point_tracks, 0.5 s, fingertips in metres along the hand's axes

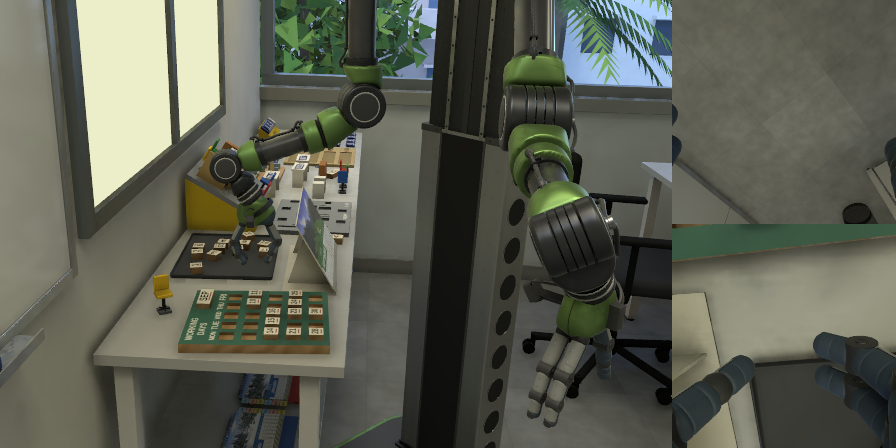R -194 80 1699, -5 95 32, -100 -4 -3, 37, tips 0 -27 145, 12 27 146, -12 27 147. L 305 210 896, -3 94 33, 74 -20 64, 126, tips 0 75 145, 12 -74 147, -12 -74 147. Base. Camera 720, 3 -94 -33
0: (255.1, 208.8, 1.661)
1: (266.4, 256.6, 1.700)
2: (242.7, 255.8, 1.698)
3 thumb: (0.000, -0.027, 0.145)
4 index: (0.012, 0.027, 0.146)
5 middle: (-0.012, 0.027, 0.147)
10: (588.2, 302.9, 0.856)
11: (602.8, 368.8, 0.943)
12: (542.4, 409.5, 0.849)
13 thumb: (0.000, 0.075, 0.145)
14 index: (0.012, -0.074, 0.147)
15 middle: (-0.012, -0.074, 0.147)
base: (0.000, 0.000, 0.000)

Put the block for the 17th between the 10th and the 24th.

0: (261.5, 191.3, 1.810)
1: (272.5, 235.4, 1.850)
2: (250.7, 234.7, 1.849)
3 thumb: (0.000, -0.028, 0.145)
10: (588.1, 302.9, 0.856)
11: (602.8, 368.8, 0.943)
12: (542.4, 409.6, 0.849)
